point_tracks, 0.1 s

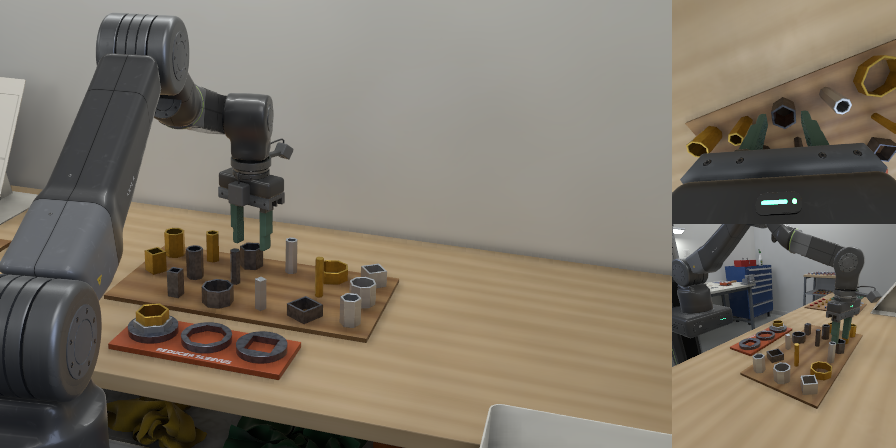R -149 27 1587, -3 93 37, 84 22 -49, 48. Base. Camera 1476, 3 -93 -37
0: (250.2, 173.8, 1.542)
1: (235.6, 233.8, 1.603)
2: (266.2, 242.5, 1.570)
base: (0.000, 0.000, 0.000)

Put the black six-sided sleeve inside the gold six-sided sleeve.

0: (250.2, 180.0, 1.547)
1: (235.5, 239.4, 1.608)
2: (265.9, 248.5, 1.574)
